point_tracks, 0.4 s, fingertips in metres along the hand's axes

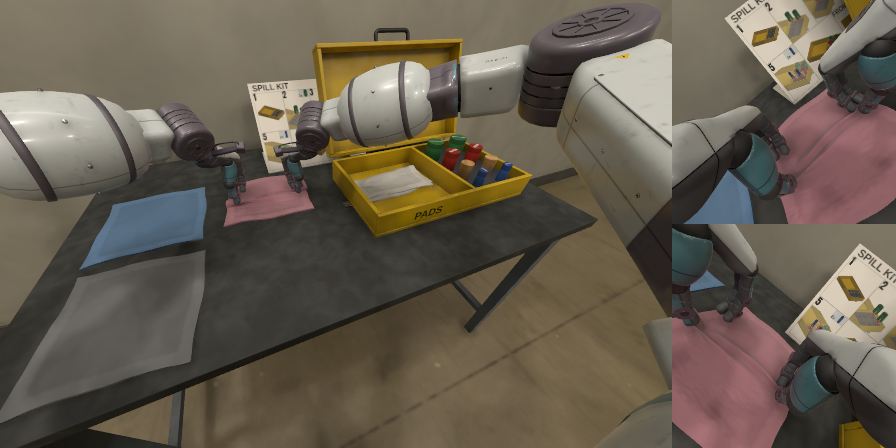R -129 -124 755, 0 74 67, -53 -57 63, 0, tips 23 48 152, 29 68 153, 7 61 154. L -298 -96 696, 0 74 67, 15 66 -74, 35, tips 21 -30 154, 30 -86 155, 6 -85 154. Base. Head -22 42. Camera 434, 0 -74 -67
0: (290.9, 150.4, 0.675)
1: (297.0, 186.6, 0.749)
2: (294.4, 183.8, 0.762)
3 thumb: (0.023, 0.048, 0.152)
4 index: (0.029, 0.068, 0.153)
5 middle: (0.007, 0.061, 0.154)
10: (223.6, 153.8, 0.616)
11: (235.0, 196.5, 0.675)
12: (238.1, 186.3, 0.716)
13 thumb: (0.021, -0.030, 0.154)
14 index: (0.030, -0.086, 0.155)
15 middle: (0.006, -0.085, 0.154)
base: (0.000, 0.000, 0.000)
head: (-0.384, 0.734)

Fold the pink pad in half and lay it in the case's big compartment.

0: (291.1, 151.9, 0.678)
1: (297.2, 187.8, 0.752)
2: (294.6, 185.0, 0.765)
3 thumb: (0.025, 0.077, 0.139)
4 index: (0.029, 0.051, 0.146)
5 middle: (0.007, 0.050, 0.148)
10: (223.8, 154.3, 0.618)
11: (235.1, 196.8, 0.678)
12: (238.2, 186.7, 0.718)
15 middle: (0.006, -0.086, 0.154)
head: (-0.382, 0.734)
